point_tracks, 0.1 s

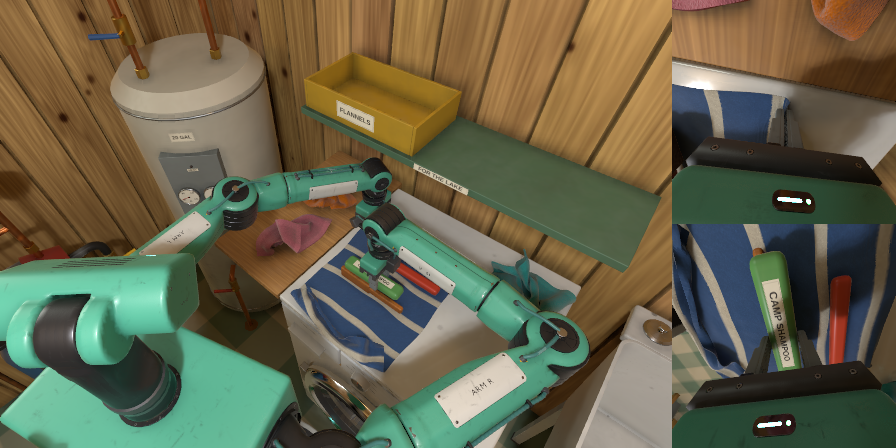R 111 139 977, 4 67 75, 65 -58 49, 40. L 110 7 1171, 3 66 75, 65 -58 49, 2. Base. Camera 899, -3 -66 -75
0: (381.1, 248.6, 0.888)
1: (371.5, 285.4, 0.963)
2: (385.4, 270.1, 0.992)
10: (372.9, 197.5, 1.081)
11: (373.4, 223.3, 1.176)
12: (369.0, 227.6, 1.165)
base: (0.000, 0.000, 0.000)

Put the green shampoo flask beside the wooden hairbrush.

0: (387.5, 245.3, 0.908)
1: (378.1, 281.1, 0.984)
2: (390.9, 266.9, 1.011)
10: (372.9, 197.6, 1.081)
11: (373.2, 223.6, 1.176)
12: (369.2, 227.5, 1.166)
